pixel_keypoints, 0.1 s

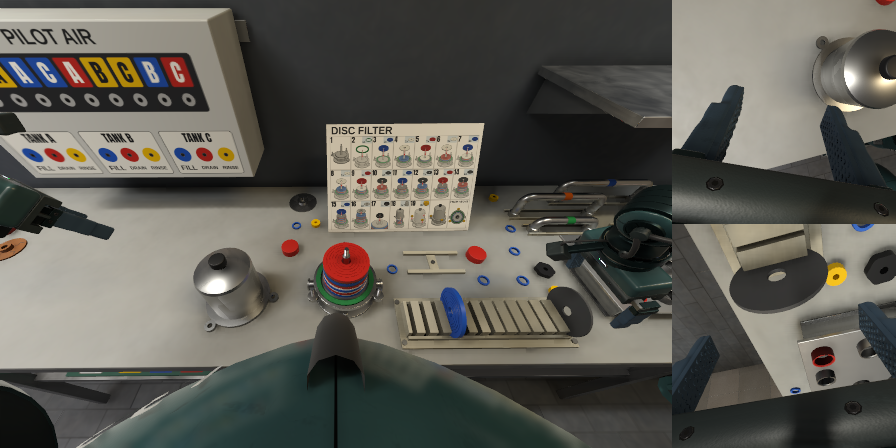R 479 122 454, 35 63 69, -1 -74 68, 108. L -398 1 396, 17 34 92, 91 31 -29, 61. Base. Head 0 47. Camera 560, 0 -68 -73

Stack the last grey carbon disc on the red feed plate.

R784546507 B500500500
